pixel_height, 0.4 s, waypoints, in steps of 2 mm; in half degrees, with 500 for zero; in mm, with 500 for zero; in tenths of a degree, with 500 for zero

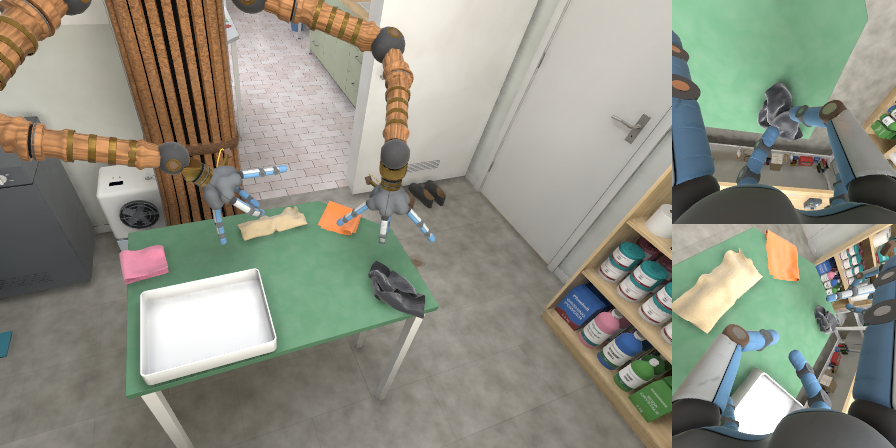R -165 798 848, 69 70 18, 42 -19 -89, 28, tips 0 -24 179, 144 0 160, 0 24 179, -146 0 158. L 236 861 831, 7 99 -13, 26 11 96, 28, tips 0 24 178, 146 0 157, 0 -24 179, -146 0 157. Base. Camera 1860, 7 70 71, 100 -9 0

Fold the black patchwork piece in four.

R256206531500500500501t500500500i503500497m500500500r500500500 L380253448465533526497t500499501i501500499m500501500r499500500
